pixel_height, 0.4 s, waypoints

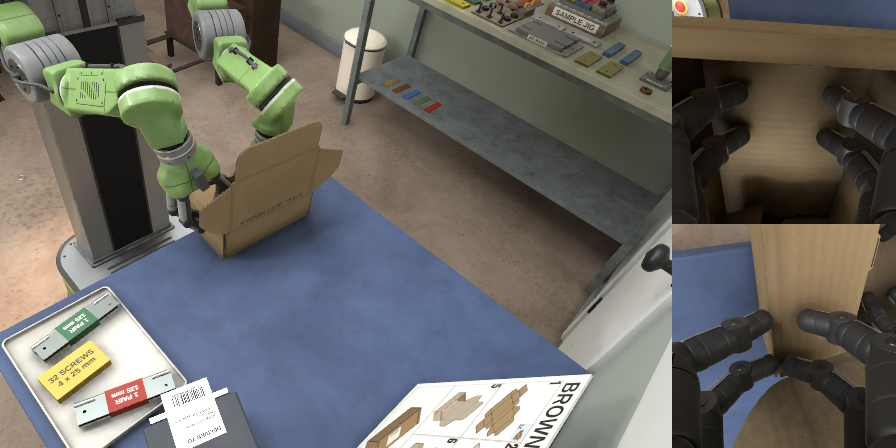R -123 622 601, 29 95 8, 70 -28 66, 16, tips 18 -15 142, 18 17 142, -18 6 139, -18 -12 142. L -36 683 714, 0 100 0, 71 0 -70, 51, tips 19 34 147, 18 -33 146, -18 -34 147, -18 34 147. Base. Camera 700, 11 71 70, 99 -16 0

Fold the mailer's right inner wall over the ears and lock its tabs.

R211217072500500500531t500483506i500517507m500518508r500486505 L265204009501500500505t500500500i500495501m500500500r500512502 B500500500
